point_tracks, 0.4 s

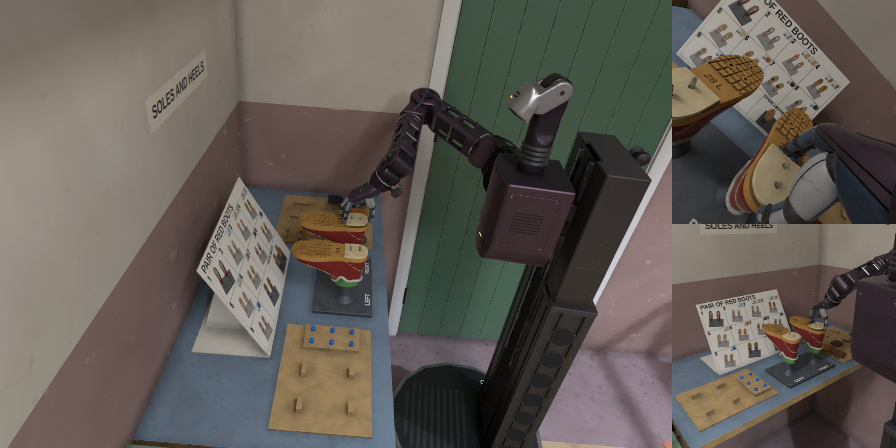R 64 -16 1323, -5 82 58, -100 -6 1, 57, tips 12 7 105, 20 78 107, 5 76 105, -9 36 47, -19 35 43. Base. Camera 1676, 6 -83 -56
0: (360.6, 180.9, 1.253)
1: (370.9, 218.2, 1.322)
2: (343.8, 216.5, 1.323)
3: (0.012, 0.007, 0.105)
4: (0.020, 0.078, 0.107)
5: (0.005, 0.076, 0.105)
6: (-0.009, 0.036, 0.047)
7: (-0.019, 0.035, 0.043)
base: (0.000, 0.000, 0.000)

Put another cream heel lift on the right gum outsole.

0: (360.5, 181.4, 1.254)
1: (371.5, 218.7, 1.323)
2: (343.0, 217.0, 1.324)
3: (0.012, 0.004, 0.104)
4: (0.020, 0.081, 0.106)
5: (0.005, 0.079, 0.105)
6: (-0.009, 0.036, 0.046)
7: (-0.018, 0.035, 0.043)
